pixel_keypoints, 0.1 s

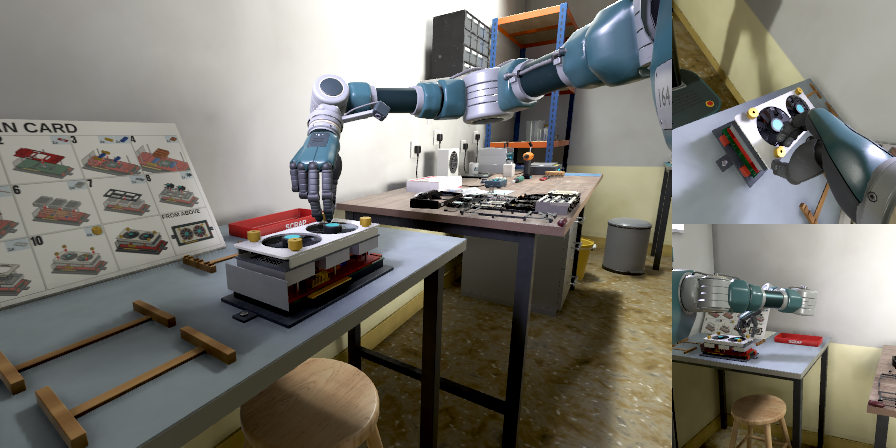R -16 -22 629, 4 98 20, -23 21 -95, 28, tips 15 25 124, 24 68 125, 7 68 126, -10 40 66, -22 39 60. Base. Camera 213, -3 -98 -22

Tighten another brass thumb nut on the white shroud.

R487374500493476500486483501t500500500i500500500m500500500r500500500l500500499 B500500500
